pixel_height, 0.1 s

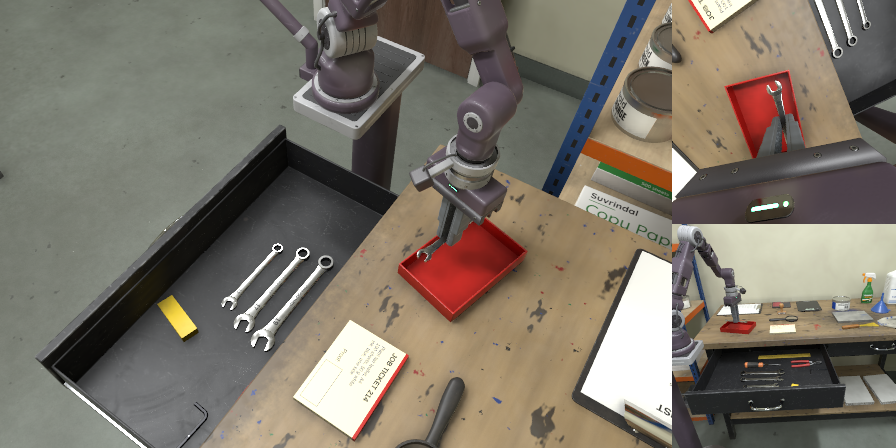R 182 745 534, -1 100 0, -64 -1 77, 10. Camera 972, 0 80 59, 100 0 0

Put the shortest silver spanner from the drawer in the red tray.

R448246187500500499490
